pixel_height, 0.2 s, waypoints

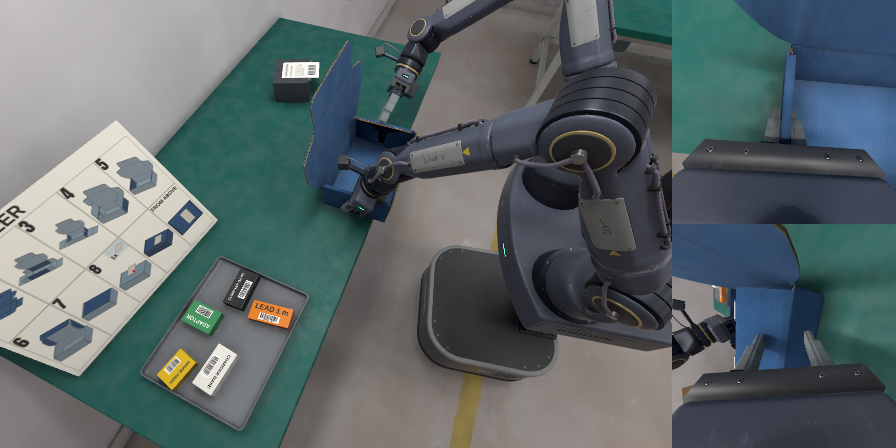R 120 621 689, -45 64 -62, 4 71 70, 57. L 20 687 452, -44 88 17, 35 0 94, 9. Base. Camera 711, -1 87 50, 100 1 0

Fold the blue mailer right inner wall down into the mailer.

R380124079516505498501 L346203024501500500491 B500500500
